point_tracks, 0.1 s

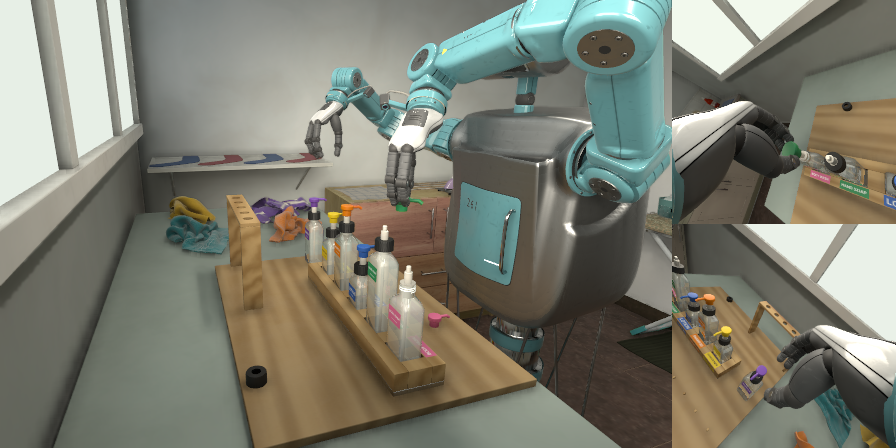R -22 -192 1136, 11 99 12, -79 16 -59, 44, tips 15 17 124, 24 77 125, 6 76 126. L 108 -46 683, -1 96 28, 39 -25 88, 18, tips 15 -31 124, 24 -64 125, 6 -63 125. Base. Camera 447, 2 -96 -28
0: (322.0, 105.2, 1.121)
1: (336.4, 150.3, 1.155)
2: (317.1, 151.8, 1.117)
3: (0.015, 0.017, 0.124)
4: (0.024, 0.077, 0.125)
5: (0.006, 0.076, 0.126)
10: (406.5, 117.6, 0.649)
11: (405.1, 192.3, 0.700)
12: (399.1, 196.9, 0.666)
13: (0.015, -0.031, 0.124)
14: (0.024, -0.064, 0.125)
15: (0.006, -0.063, 0.125)
base: (0.000, 0.000, 0.000)

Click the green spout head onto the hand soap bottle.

0: (322.0, 105.4, 1.122)
1: (336.4, 150.5, 1.155)
2: (317.2, 151.9, 1.117)
3: (0.015, 0.018, 0.124)
10: (401.2, 113.9, 0.658)
11: (397.3, 188.8, 0.702)
12: (395.9, 191.5, 0.680)
13: (0.016, -0.048, 0.119)
14: (0.023, -0.057, 0.123)
15: (0.006, -0.054, 0.121)
